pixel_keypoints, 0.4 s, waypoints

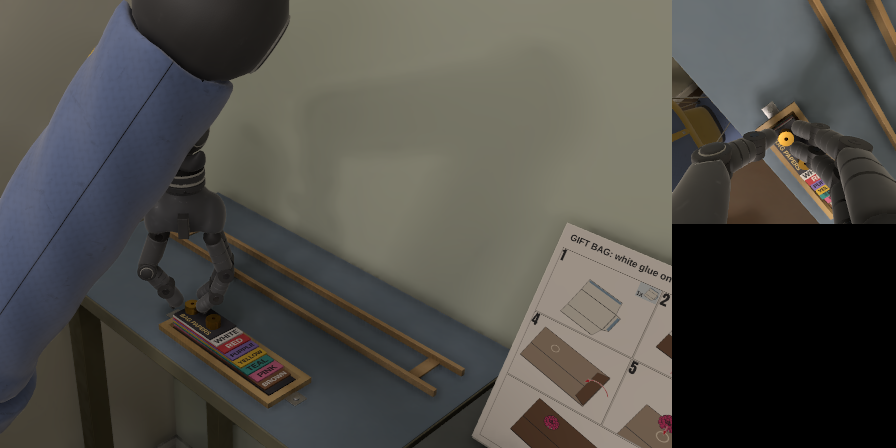R -213 103 1282, -3 87 49, 99 -2 11, 18, tips 0 -21 176, 15 19 178, -15 19 178. Base. Camera 775, 4 -87 -48

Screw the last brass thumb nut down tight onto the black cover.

R349498499342612492365600505t500501500i500500500m500500500 B500500500
